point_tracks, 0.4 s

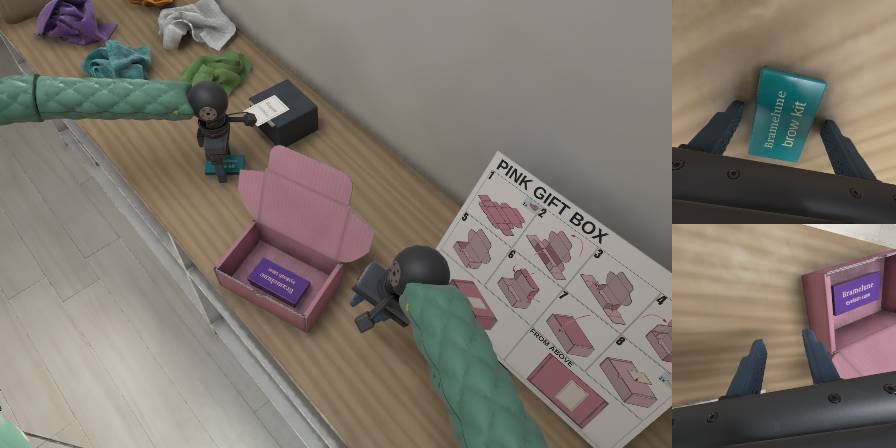R 57 154 979, -32 38 87, -80 -59 -4, 40. L -283 -152 1360, 0 58 82, 3 82 -58, 85. Base. Camera 1037, 0 -58 -82
0: (393.9, 289.6, 0.875)
1: (379.5, 317.1, 0.981)
2: (353.2, 297.8, 0.978)
10: (214.5, 128.7, 1.262)
11: (221.3, 178.8, 1.330)
12: (225.0, 147.7, 1.391)
base: (0.000, 0.000, 0.000)

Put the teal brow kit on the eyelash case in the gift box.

0: (394.0, 289.8, 0.875)
1: (379.6, 317.2, 0.981)
2: (353.2, 297.8, 0.978)
10: (214.6, 128.7, 1.261)
11: (221.8, 173.9, 1.338)
12: (224.5, 152.4, 1.380)
